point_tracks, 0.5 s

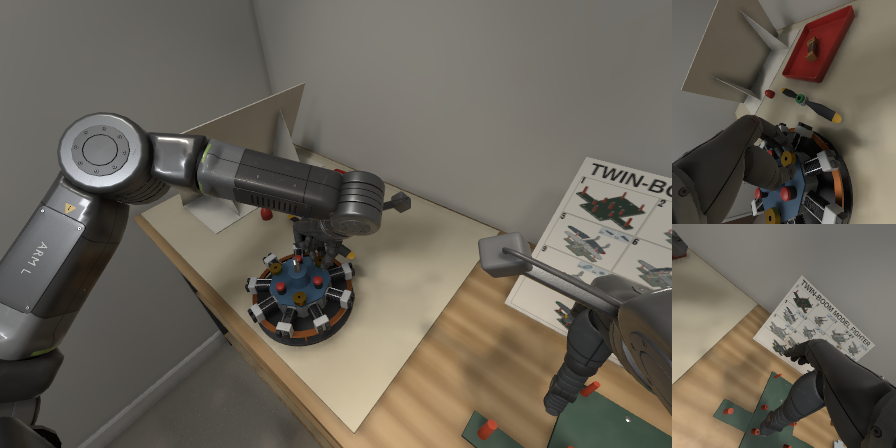R 242 132 308, 7 73 68, 67 -54 51, 96, tips 15 -12 123, 21 106 124, 4 106 125, -13 107 122, -28 104 102. L -30 70 603, -12 81 57, 48 55 -68, 17, tips 15 -31 124, 24 -62 126, 6 -63 125, -9 -41 58, -21 -40 52. Base. Camera 1398, -8 -73 -68
0: (644.9, 282.2, 0.226)
1: (554.8, 400.2, 0.278)
2: (585.3, 312.8, 0.337)
3: (0.015, -0.012, 0.123)
4: (0.021, 0.106, 0.124)
5: (0.004, 0.106, 0.125)
6: (-0.013, 0.107, 0.122)
7: (-0.028, 0.104, 0.102)
10: (326.4, 207.7, 0.535)
11: (324.1, 263.9, 0.591)
12: (316.0, 252.3, 0.616)
13: (0.015, -0.031, 0.124)
14: (0.024, -0.062, 0.126)
15: (0.006, -0.063, 0.125)
16: (-0.009, -0.041, 0.058)
17: (-0.021, -0.040, 0.052)
base: (0.000, 0.000, 0.000)

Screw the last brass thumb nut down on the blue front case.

0: (643.3, 281.6, 0.227)
1: (553.9, 399.6, 0.279)
2: (584.5, 312.4, 0.338)
10: (328.2, 215.5, 0.520)
11: (316.7, 261.8, 0.596)
12: (323.1, 255.3, 0.610)
13: (0.015, -0.045, 0.120)
14: (0.023, -0.054, 0.123)
15: (0.006, -0.055, 0.122)
16: (-0.010, -0.042, 0.056)
17: (-0.021, -0.041, 0.052)
